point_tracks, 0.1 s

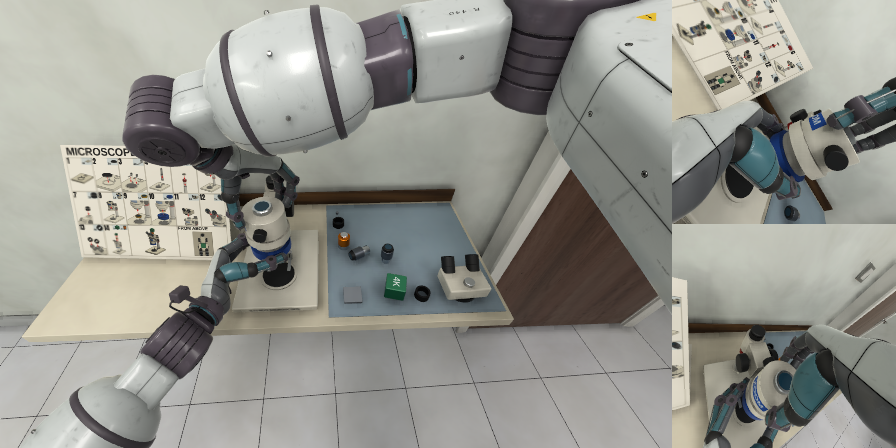R -148 -32 582, 0 73 69, 69 -50 52, 83, tips 23 4 153, 34 108 155, 8 108 155. L -153 56 654, 82 -37 43, 56 43 -71, 86, tips 20 -11 156, 34 -114 157, 9 -121 155. Base. Head -3 43. Camera 1354, 0 -73 -68
0: (249.9, 154.3, 0.499)
1: (239.9, 219.5, 0.555)
2: (282.1, 195.6, 0.609)
3: (0.023, 0.004, 0.153)
4: (0.034, 0.108, 0.155)
5: (0.008, 0.108, 0.155)
10: (215.2, 270.9, 0.603)
11: (277.8, 259.6, 0.617)
12: (259.2, 236.7, 0.691)
13: (0.020, -0.011, 0.156)
14: (0.034, -0.114, 0.157)
15: (0.009, -0.121, 0.155)
base: (0.000, 0.000, 0.000)
head: (-0.052, 0.747)

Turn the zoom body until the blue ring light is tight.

0: (249.5, 151.8, 0.496)
1: (241.3, 219.4, 0.548)
2: (280.0, 192.4, 0.609)
3: (0.023, 0.003, 0.153)
4: (0.034, 0.109, 0.155)
5: (0.008, 0.109, 0.155)
10: (215.4, 270.9, 0.603)
11: (276.5, 257.8, 0.622)
12: (260.6, 238.3, 0.686)
13: (0.022, -0.020, 0.156)
14: (0.033, -0.105, 0.158)
15: (0.009, -0.120, 0.155)
